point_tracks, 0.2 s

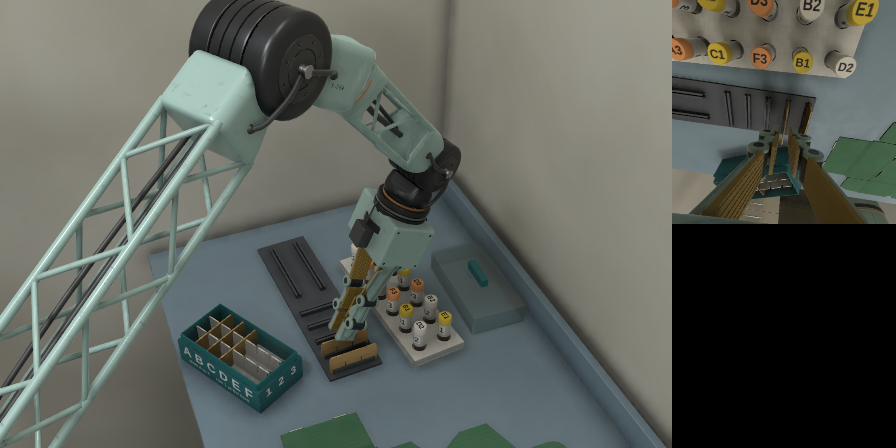R 16 172 1519, -36 82 45, 40 57 -72, 16. Base. Camera 1165, -3 -78 -63
0: (370.4, 267.5, 1.466)
1: (339.8, 316.2, 1.532)
2: (348.3, 329.8, 1.506)
base: (0.000, 0.000, 0.000)

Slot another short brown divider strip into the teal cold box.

0: (370.4, 272.0, 1.472)
1: (340.0, 320.3, 1.538)
2: (348.4, 333.9, 1.512)
